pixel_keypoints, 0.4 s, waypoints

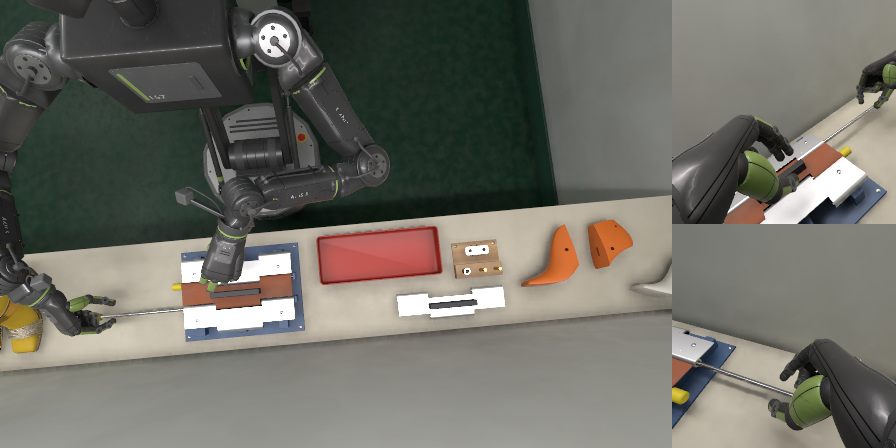R -547 214 908, 53 4 84, 9 99 -10, 16, tips 15 26 124, 15 68 125, 7 44 71, -10 39 64, -22 39 58. L -274 102 834, -35 30 89, 16 -91 38, 24, tips 15 -27 125, 24 -66 126, 7 -66 125, -10 -40 66, -21 -39 60. Base. Camera 1861, 0 -9 -100

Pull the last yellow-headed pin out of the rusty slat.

R254607538312586507313607507t500500500i499501500m500500503r500501501l501500502 L380549500380551502374583499t500500500i500500500m500500500r500500500l500500499 B500500500
